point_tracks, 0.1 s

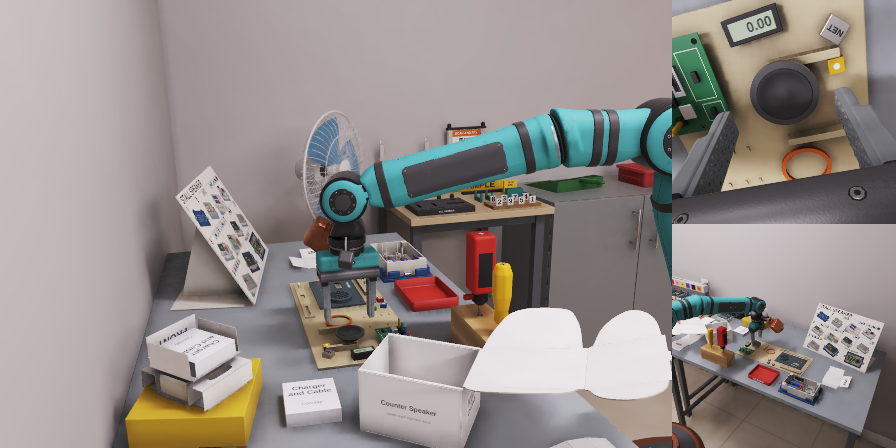R 25 169 1091, 4 97 25, -98 9 -18, 72. Camera 515, -4 -97 -26
0: (346.2, 251.7, 1.061)
1: (371.9, 309.5, 1.100)
2: (324.6, 315.1, 1.083)

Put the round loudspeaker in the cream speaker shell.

0: (346.4, 256.7, 1.063)
1: (372.1, 314.2, 1.102)
2: (324.8, 319.8, 1.085)
